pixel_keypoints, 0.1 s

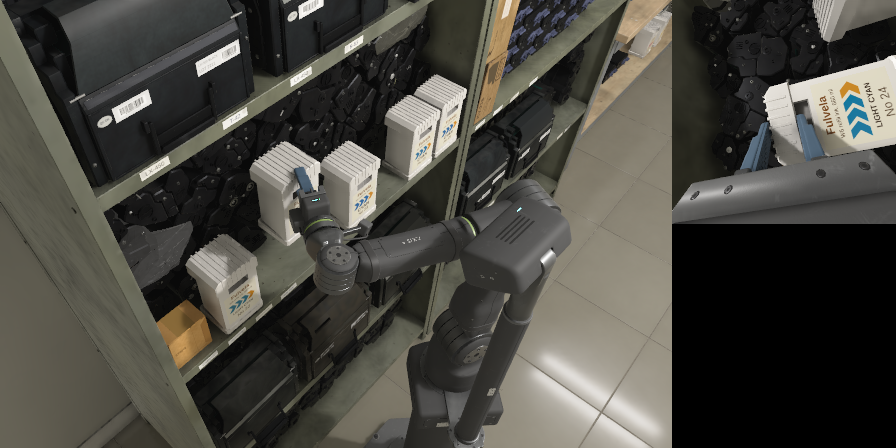R -69 -83 1189, -31 -72 62, -1 65 76, 37. Camera 1141, 0 -65 -76

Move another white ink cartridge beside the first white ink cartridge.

R472537517455458520456482513
